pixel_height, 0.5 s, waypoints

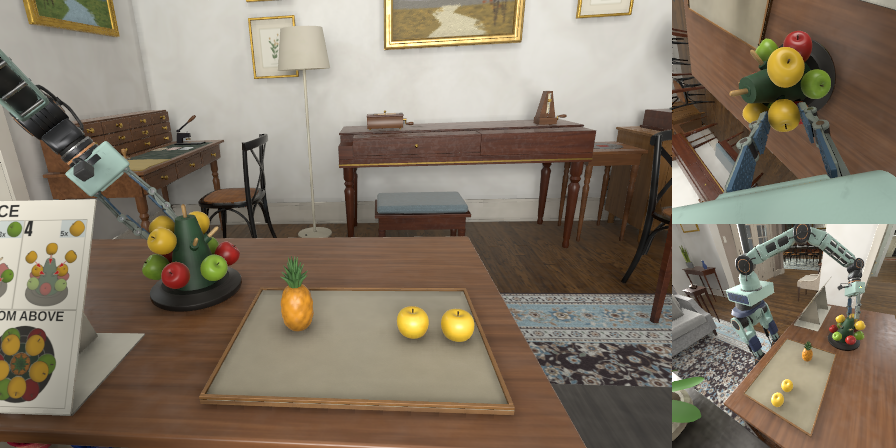R -388 268 826, 53 83 19, -66 54 -51, 49. Base. Camera 417, -2 33 94, 100 5 0

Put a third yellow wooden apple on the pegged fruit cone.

R159225144500500500493 B500500500
